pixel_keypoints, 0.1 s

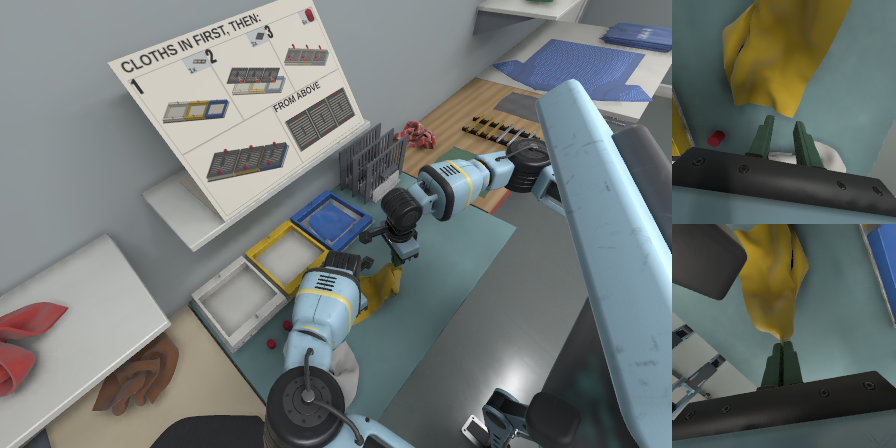R 165 100 815, 11 64 76, -40 -67 63, 2. L 34 231 801, 9 66 75, 56 59 -59, 28. Base. Camera 821, -9 -64 -76

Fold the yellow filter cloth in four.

R561512500560556503558550497 L513597516520639515511619515 B500500500
